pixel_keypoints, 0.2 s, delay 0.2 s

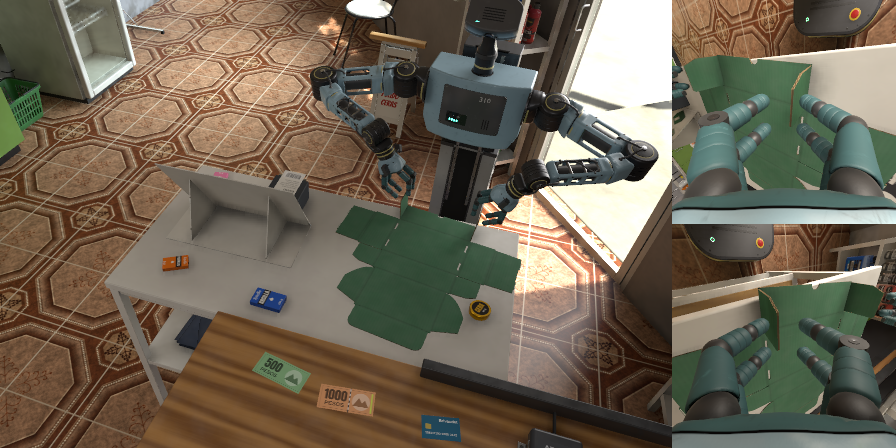R 219 -111 1692, 44 78 45, 79 -10 -60, 30, tips 18 -23 131, 19 23 131, -19 23 131, -19 -23 131. L 453 -32 1614, -47 48 74, 78 62 9, 30, tips 19 24 131, 19 -23 131, -19 -23 131, -19 23 131. Base. Camera 2022, 2 -73 -68

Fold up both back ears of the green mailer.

R534418473541467476557463472t500500500i500500500m500500500r500499500 L676480459655520462640501461t500500500i500499500m500499500r500499500 B500500500
